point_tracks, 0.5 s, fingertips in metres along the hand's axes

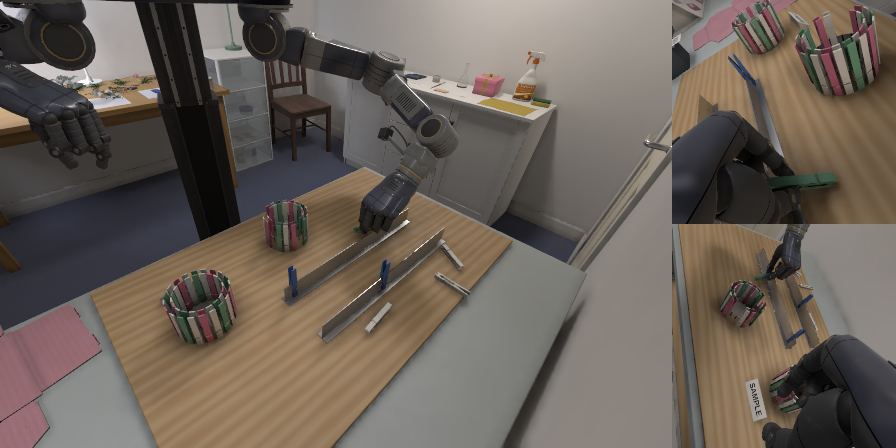R -377 -96 461, -4 79 62, 100 -1 7, 14, tips 15 26 124, 15 68 125, 7 44 74, -10 41 66, -21 39 59. L 73 8 689, -20 72 67, 70 -37 61, 0, tips 15 -37 124, 16 -57 126, 6 -43 71, -10 -40 62, -21 -39 56. Base. Camera 473, 4 -79 -61
0: (40.0, 72.0, 0.387)
1: (72.1, 159.0, 0.459)
2: (96.4, 159.1, 0.462)
3 thumb: (0.015, 0.026, 0.124)
4 index: (0.015, 0.068, 0.125)
5 middle: (0.007, 0.044, 0.074)
6 ring: (-0.010, 0.041, 0.066)
7 little: (-0.021, 0.039, 0.059)
10: (383.4, 183.5, 0.609)
11: (370.1, 224.7, 0.695)
12: (364.4, 228.1, 0.683)
13 thumb: (0.015, -0.037, 0.124)
14 index: (0.016, -0.057, 0.126)
15 middle: (0.006, -0.043, 0.071)
16 ring: (-0.010, -0.040, 0.062)
17 little: (-0.021, -0.039, 0.056)
base: (0.000, 0.000, 0.000)

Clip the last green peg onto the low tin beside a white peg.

0: (39.9, 71.9, 0.387)
1: (72.1, 158.9, 0.459)
2: (96.5, 159.1, 0.462)
3 thumb: (0.015, 0.027, 0.124)
4 index: (0.014, 0.068, 0.125)
5 middle: (0.006, 0.044, 0.074)
6 ring: (-0.010, 0.041, 0.065)
10: (378.6, 175.4, 0.609)
11: (367.9, 219.3, 0.692)
12: (362.5, 222.8, 0.679)
13 thumb: (0.016, -0.048, 0.121)
14 index: (0.018, -0.046, 0.122)
15 middle: (0.006, -0.044, 0.065)
16 ring: (-0.010, -0.041, 0.058)
17 little: (-0.021, -0.040, 0.053)
